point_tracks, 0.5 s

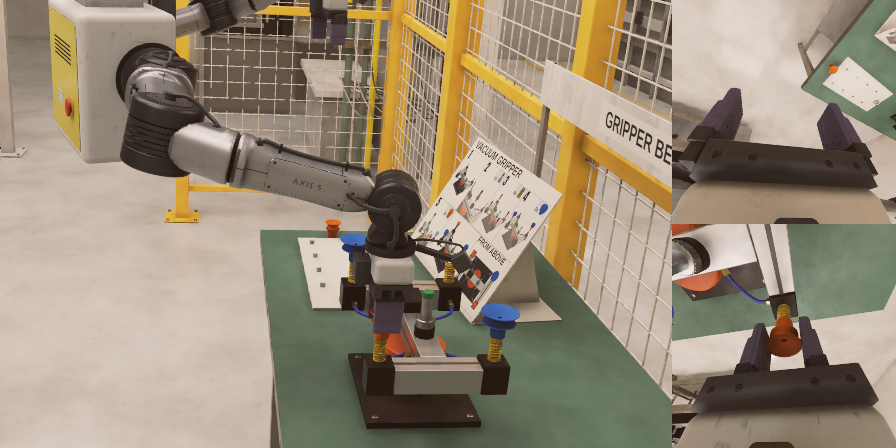R 68 132 1244, -6 94 35, 11 35 -93, 36. L -20 -465 2188, -6 94 34, 45 33 -83, 94. Camera 740, 6 -94 -34
0: (389.9, 237.1, 1.203)
1: (379.9, 307.5, 1.270)
2: (386.4, 325.3, 1.218)
10: (329.7, -13.9, 2.147)
11: (337.3, 39.5, 2.141)
12: (317.0, 32.4, 2.236)

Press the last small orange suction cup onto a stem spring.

0: (389.9, 237.1, 1.203)
1: (378.9, 305.2, 1.277)
2: (387.2, 327.8, 1.211)
10: (329.7, -13.9, 2.147)
11: (337.3, 39.4, 2.141)
12: (316.9, 32.4, 2.235)
